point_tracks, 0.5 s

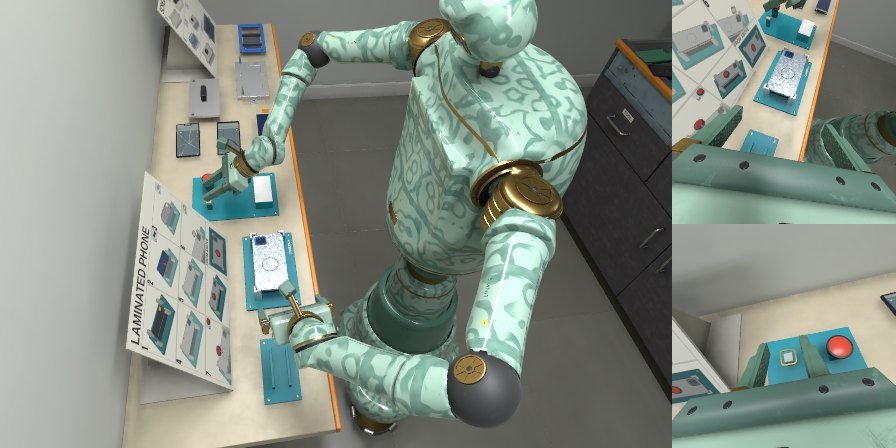R -344 -92 1275, -82 45 35, -17 -78 60, 42. L -94 172 979, -29 -14 95, 94 -20 26, 110. Base. Camera 1035, 7 -63 -78
0: (240.7, 166.9, 1.233)
1: (207.2, 197.4, 1.256)
2: (206.9, 180.4, 1.293)
10: (302.9, 326.4, 0.865)
11: (319.7, 298.8, 0.996)
12: (258.7, 314.4, 0.962)
base: (0.000, 0.000, 0.000)

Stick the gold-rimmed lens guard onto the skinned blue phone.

0: (240.8, 169.7, 1.240)
1: (207.4, 198.7, 1.265)
2: (207.2, 183.9, 1.298)
10: (302.9, 326.4, 0.865)
11: (319.8, 298.8, 0.996)
12: (258.8, 314.3, 0.962)
